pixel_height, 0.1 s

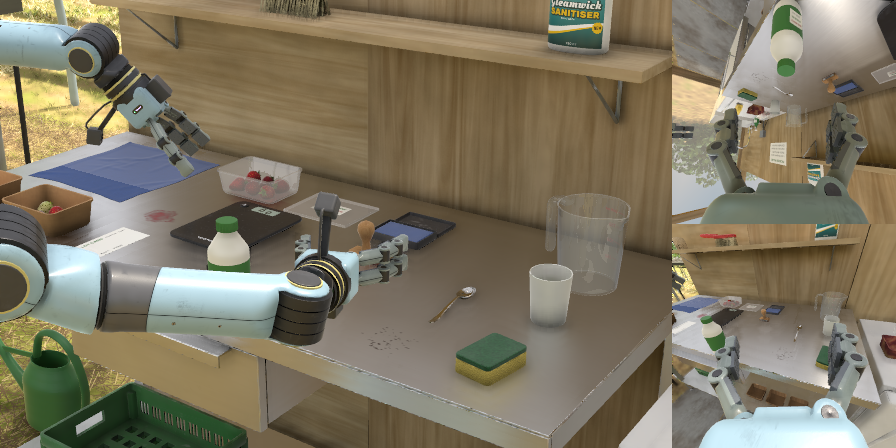R 18 538 1258, 29 9 95, 96 -1 -29, 104. L -227 528 1582, 64 77 0, 0 0 100, 104. Camera 791, 0 37 93, 100 1 0

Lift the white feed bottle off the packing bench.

R354260231500500500500 L196172242
